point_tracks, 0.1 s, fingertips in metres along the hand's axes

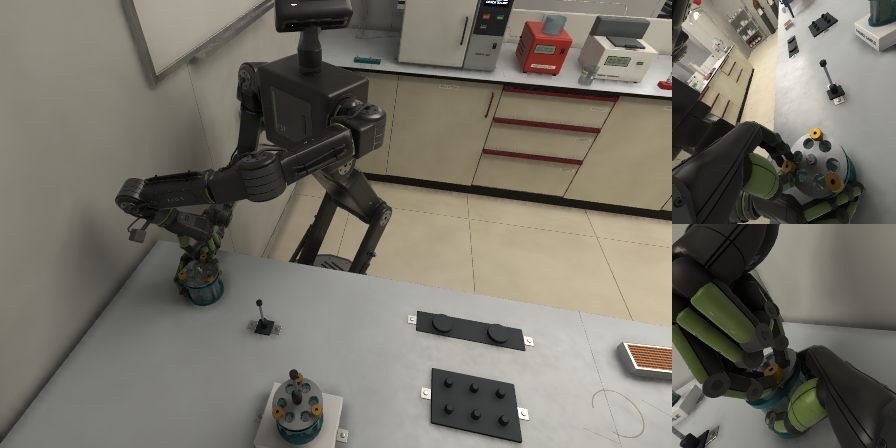R -347 157 974, 43 83 -35, -85 25 -46, 72, tips 15 10 125, 21 103 125, 4 91 126, -13 93 122, -27 93 108. L -344 82 959, -2 73 69, -99 8 -11, 12, tips 15 -32 124, 24 -59 125, 6 -59 125, -10 -43 56, -22 -42 51. Base. Camera 824, 1 -73 -69
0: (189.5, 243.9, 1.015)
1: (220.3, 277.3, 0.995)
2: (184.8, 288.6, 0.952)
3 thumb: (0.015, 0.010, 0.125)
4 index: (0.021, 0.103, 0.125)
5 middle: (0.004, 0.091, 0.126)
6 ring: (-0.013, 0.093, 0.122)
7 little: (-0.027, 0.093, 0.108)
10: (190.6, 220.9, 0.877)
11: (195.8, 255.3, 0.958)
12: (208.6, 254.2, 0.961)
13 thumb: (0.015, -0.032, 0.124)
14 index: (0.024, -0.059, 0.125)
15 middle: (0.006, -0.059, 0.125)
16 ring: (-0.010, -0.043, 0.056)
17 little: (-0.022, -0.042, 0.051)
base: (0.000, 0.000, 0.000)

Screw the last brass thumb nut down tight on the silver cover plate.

0: (189.5, 244.0, 1.015)
1: (217.5, 278.4, 0.991)
2: (187.8, 287.8, 0.955)
3 thumb: (0.014, 0.035, 0.122)
4 index: (0.022, 0.092, 0.128)
5 middle: (0.003, 0.081, 0.124)
6 ring: (-0.013, 0.091, 0.122)
10: (190.1, 220.0, 0.875)
11: (193.9, 256.2, 0.952)
12: (209.6, 251.9, 0.963)
13 thumb: (0.015, -0.028, 0.124)
14 index: (0.024, -0.064, 0.125)
15 middle: (0.006, -0.064, 0.125)
16 ring: (-0.010, -0.044, 0.055)
